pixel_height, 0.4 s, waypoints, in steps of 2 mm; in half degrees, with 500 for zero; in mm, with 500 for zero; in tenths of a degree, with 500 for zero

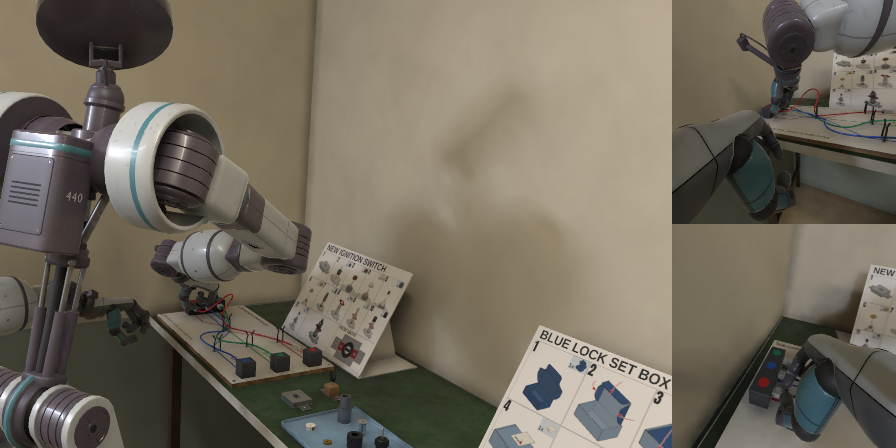R -386 641 2034, -15 92 35, 87 -5 50, 0, tips 22 43 134, 27 71 137, 9 56 78. L -506 670 1824, 57 82 4, -32 26 -91, 10, tips 24 -37 134, 26 -79 136, 9 -54 93. Base. Camera 1481, 1 17 99, 100 -6 0

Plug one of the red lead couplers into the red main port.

R195307420493499500499t504520489i504480487m500500500 L139337405500500500500t499500500i500500500m500500500 B500500500
